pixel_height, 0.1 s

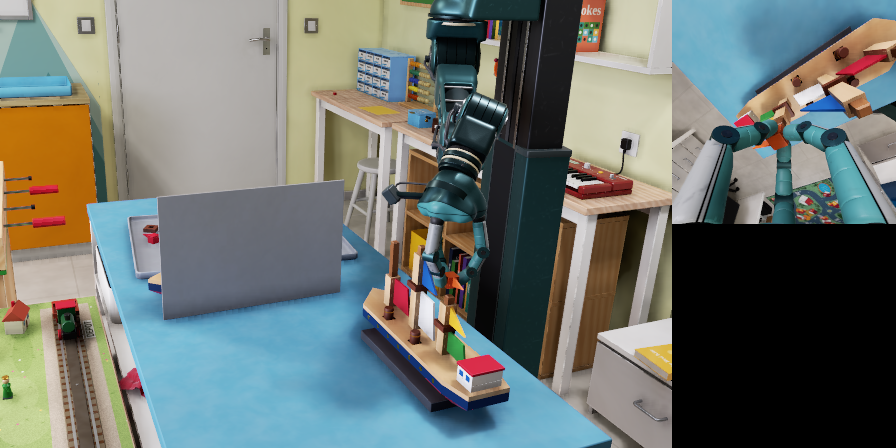R 184 435 1003, 1 100 -8, 64 5 77, 13, tips 0 -18 152, 7 4 148, -16 9 152. Base. Camera 624, 1 34 94, 100 -3 0

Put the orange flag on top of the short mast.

R446283175500500498487t499511495i500495499m510488494 B500500500
